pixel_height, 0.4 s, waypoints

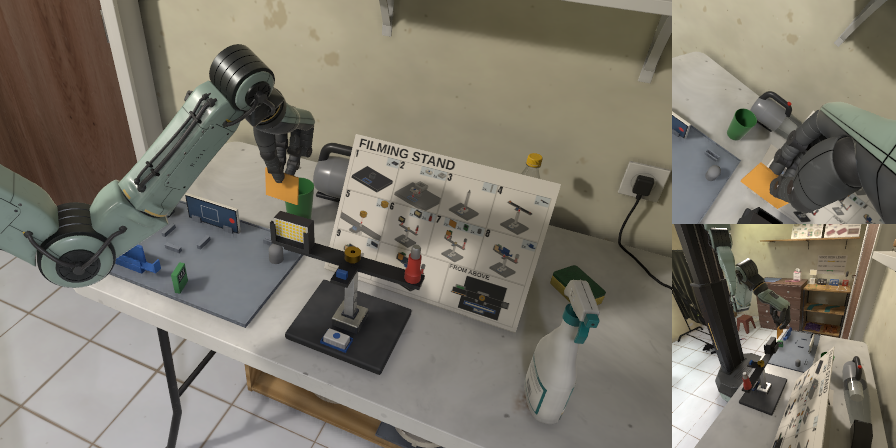R -89 557 862, 1 100 1, 41 -1 91, 0, tips 20 47 148, 30 65 150, 8 64 150, -13 51 67. Camera 862, 1 62 79, 100 -2 0

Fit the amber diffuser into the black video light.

R288185312499499501500t502518494i499492497m500492496r500500500
